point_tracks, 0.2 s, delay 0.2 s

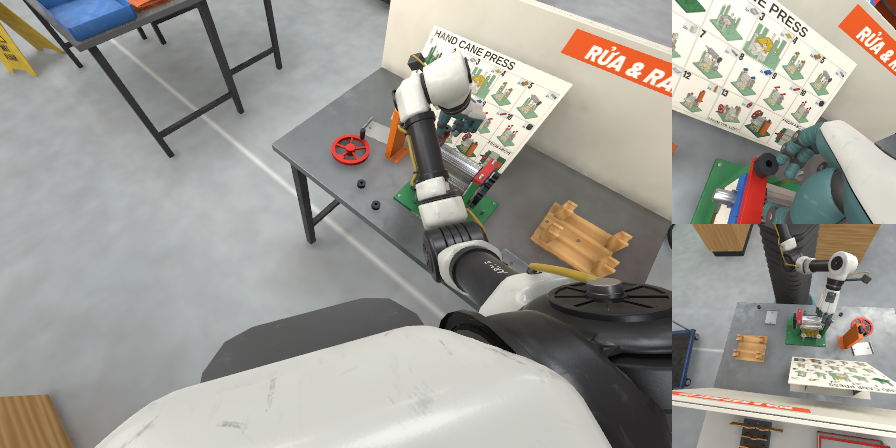R 282 -228 713, 0 48 88, 84 -47 25, 35, tips 15 22 124, 23 77 126, 6 69 125, -10 40 66, -21 39 59. Base. Camera 733, 0 -48 -88
0: (466.4, 90.0, 0.608)
1: (438.8, 136.8, 0.706)
2: (455.3, 128.2, 0.720)
3: (0.015, 0.022, 0.124)
4: (0.023, 0.077, 0.126)
5: (0.006, 0.069, 0.125)
6: (-0.010, 0.040, 0.066)
7: (-0.021, 0.039, 0.059)
base: (0.000, 0.000, 0.000)

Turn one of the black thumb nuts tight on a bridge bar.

0: (455.6, 91.6, 0.605)
1: (430.2, 138.1, 0.703)
2: (445.3, 130.2, 0.716)
4: (0.022, 0.064, 0.123)
5: (0.006, 0.071, 0.125)
7: (-0.021, 0.040, 0.059)
